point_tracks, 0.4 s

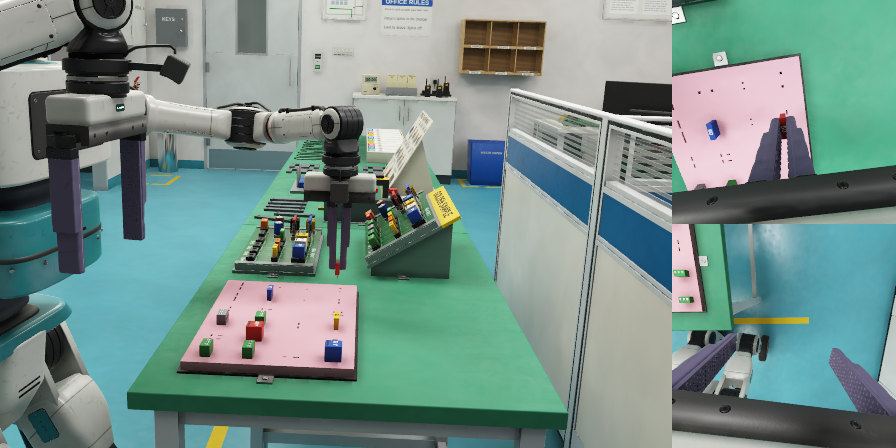R -256 22 802, -3 97 24, -19 23 -95, 128. L 3 71 1348, -3 97 24, 100 4 -4, 8. Base. Camera 1280, 3 -97 -24
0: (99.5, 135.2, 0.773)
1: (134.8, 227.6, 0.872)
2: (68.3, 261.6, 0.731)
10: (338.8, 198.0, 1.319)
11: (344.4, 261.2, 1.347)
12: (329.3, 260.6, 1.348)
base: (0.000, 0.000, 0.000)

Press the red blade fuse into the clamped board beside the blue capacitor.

0: (99.5, 134.9, 0.773)
1: (134.8, 227.4, 0.872)
2: (68.3, 261.3, 0.731)
10: (320.4, 176.1, 1.397)
11: (323.8, 236.1, 1.425)
12: (313.7, 235.7, 1.426)
